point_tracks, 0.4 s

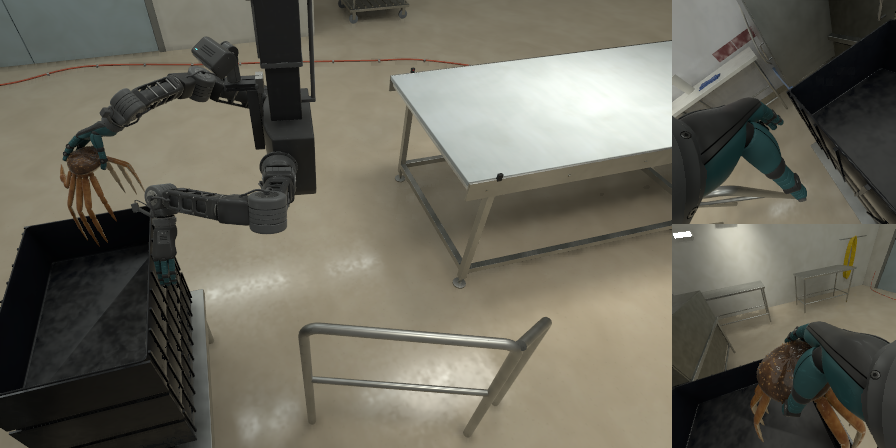R -755 -183 1315, -20 97 12, -95 -22 22, 96, tips -8 5 121, 26 112 120, 1 127 118, -15 115 118. L -518 130 1327, -10 68 73, -17 -73 66, 96, tips 15 12 123, 21 -106 124, 4 -106 125, -13 -107 122. Base. Camera 2171, 0 -70 -71
0: (90.5, 122.6, 1.301)
1: (101.2, 166.0, 1.303)
2: (69.5, 158.7, 1.328)
3: (-0.008, 0.005, 0.121)
4: (0.026, 0.112, 0.120)
5: (0.001, 0.127, 0.118)
6: (-0.015, 0.115, 0.118)
10: (157.3, 240.1, 1.239)
11: (166.6, 250.8, 1.365)
12: (163.3, 281.2, 1.289)
13: (0.015, 0.012, 0.123)
14: (0.021, -0.106, 0.124)
15: (0.004, -0.106, 0.125)
16: (-0.013, -0.107, 0.122)
base: (0.000, 0.000, 0.000)

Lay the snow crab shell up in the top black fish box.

0: (90.4, 121.8, 1.300)
1: (99.4, 165.0, 1.303)
2: (71.0, 158.3, 1.326)
3: (-0.003, 0.043, 0.119)
4: (0.021, 0.103, 0.122)
5: (0.004, 0.110, 0.124)
6: (-0.012, 0.102, 0.123)
10: (157.2, 239.9, 1.239)
11: (166.6, 250.8, 1.365)
12: (163.2, 281.1, 1.288)
base: (0.111, 0.015, 0.241)
